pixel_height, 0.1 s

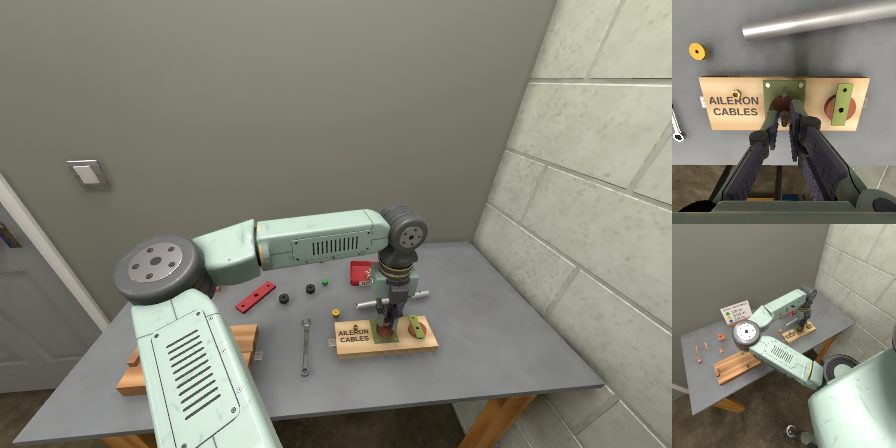R 116 471 367, 0 100 0, 100 0 8, 13. Base. Camera 548, 0 51 86, 100 0 0

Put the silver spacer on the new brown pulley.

R385320067500500500496
